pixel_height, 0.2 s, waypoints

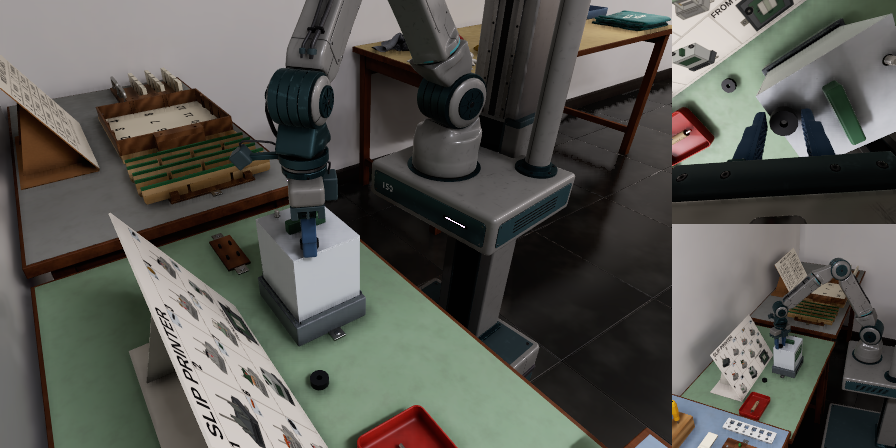R -52 417 588, 0 100 0, -10 0 100, 37. Base. Camera 610, -1 55 83, 100 2 0

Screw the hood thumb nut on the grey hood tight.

R308240193500500500463
